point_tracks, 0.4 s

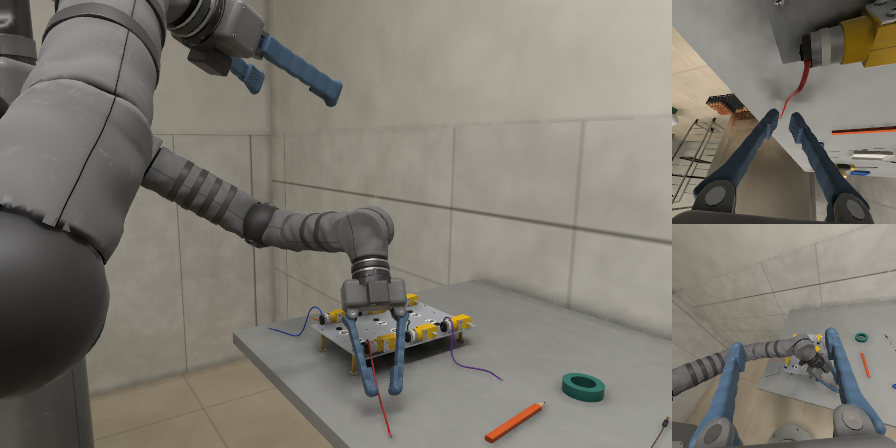R -60 -185 635, 51 21 83, 79 26 -55, 124. L 70 242 706, 8 92 -39, 99 -2 14, 18. Camera 402, 0 -99 -17
0: (228.1, 36.5, 0.535)
1: (253.0, 79.9, 0.674)
2: (332.7, 91.1, 0.595)
10: (373.5, 305.9, 0.753)
11: (394.5, 384.2, 0.709)
12: (369.6, 386.0, 0.704)

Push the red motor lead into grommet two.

0: (228.2, 36.6, 0.535)
1: (253.0, 79.9, 0.675)
2: (332.7, 91.2, 0.595)
10: (372.8, 309.7, 0.760)
11: (393.7, 387.4, 0.716)
12: (369.1, 389.2, 0.711)
